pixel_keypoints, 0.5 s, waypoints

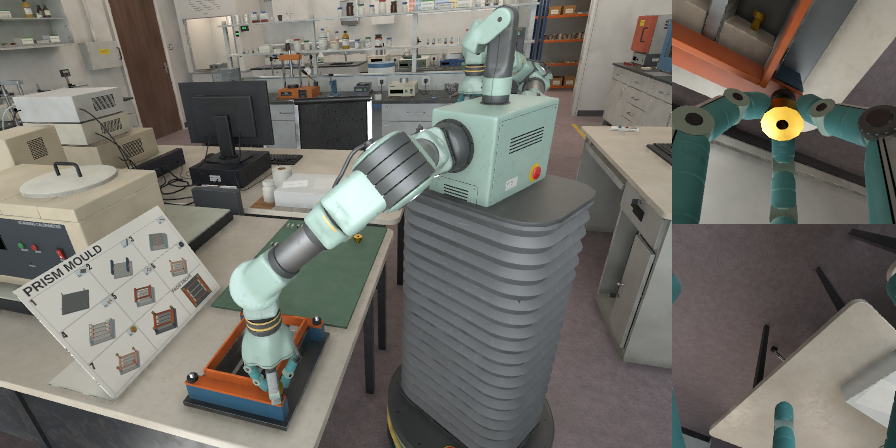R 459 -352 1366, 6 89 44, -99 0 14, 142, tips 0 -82 147, 71 41 147, -71 41 147. L -113 307 750, 6 89 45, 75 -34 57, 22, tips 0 18 146, 17 -9 146, -16 -10 145. Base. Camera 692, -6 -89 -44

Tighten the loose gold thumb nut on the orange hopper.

R635291500657344500608347500 L431667497448726506430754488t500506500i505497500m495497500 B500500500
